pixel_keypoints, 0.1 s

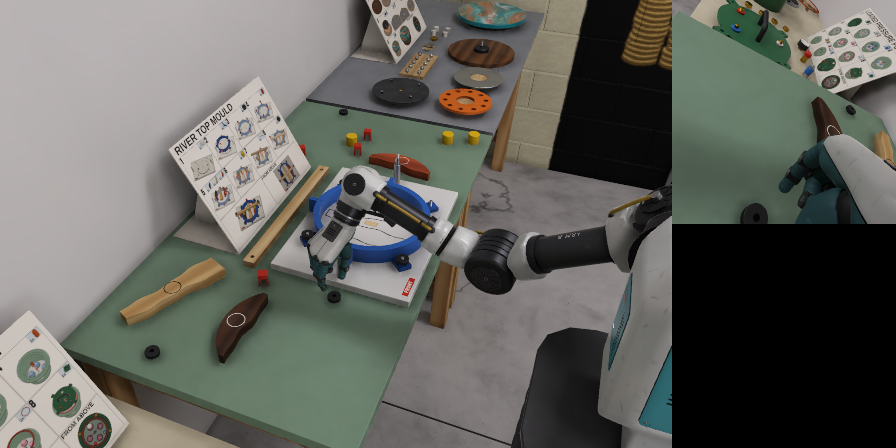R -7 122 1322, 1 79 61, -72 43 -54, 23, tips 15 20 125, 15 73 126, 7 44 74, -10 40 66, -21 39 59. Base. Camera 970, -1 -79 -61

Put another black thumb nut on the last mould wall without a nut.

R496525506502582505490594507t500500500i500500500m500500500l500500500 B500500500
